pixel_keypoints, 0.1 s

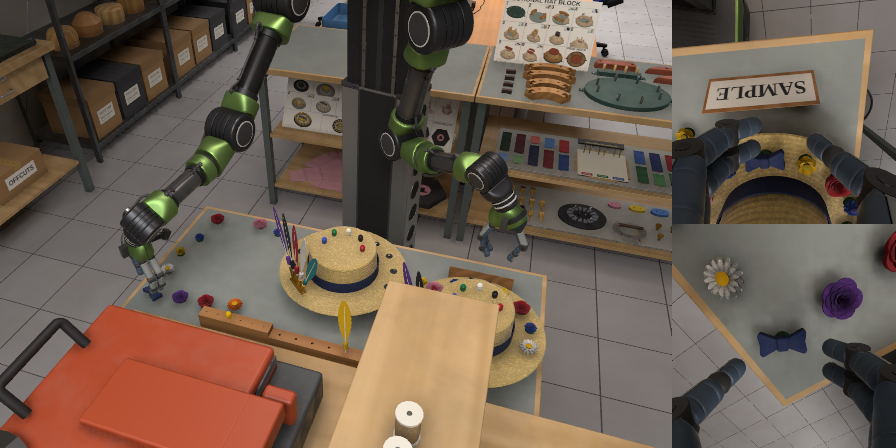R -489 142 1462, 1 78 62, 69 45 -57, 68, tips 0 -43 145, 12 42 147, -12 42 146. L 418 73 1432, 1 78 62, 88 29 -38, 40, tips 0 29 146, 12 -28 146, -12 -28 146. Base. Camera 1086, -1 -78 -62

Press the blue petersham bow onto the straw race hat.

R304538513308578510322601514t500502500i500498500m500498500 L670485500672545501651536499t500500500i500500500m500500500 B500500500
